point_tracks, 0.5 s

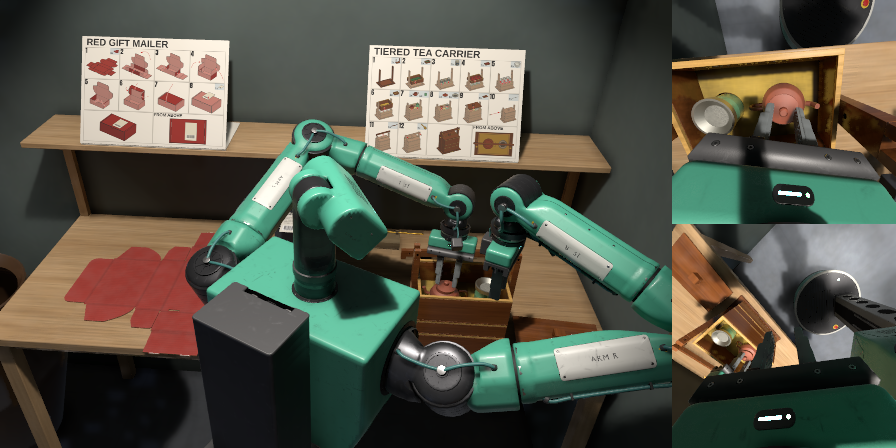R 323 127 1144, 0 83 55, -51 47 -71, 30. L 274 139 1425, -6 91 41, -95 -18 27, 30. Base. Camera 1868, 1 -84 -55
0: (507.0, 237.4, 1.078)
1: (501.0, 280.0, 1.162)
2: (493.1, 293.9, 1.127)
10: (452.7, 235.5, 1.376)
11: (435.7, 277.0, 1.432)
12: (455.7, 281.3, 1.418)
base: (0.000, 0.000, 0.000)

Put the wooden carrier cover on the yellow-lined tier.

0: (507.0, 237.4, 1.078)
1: (501.0, 280.0, 1.162)
2: (493.1, 293.9, 1.126)
10: (451.8, 213.0, 1.353)
11: (434.8, 256.0, 1.410)
12: (455.1, 260.0, 1.396)
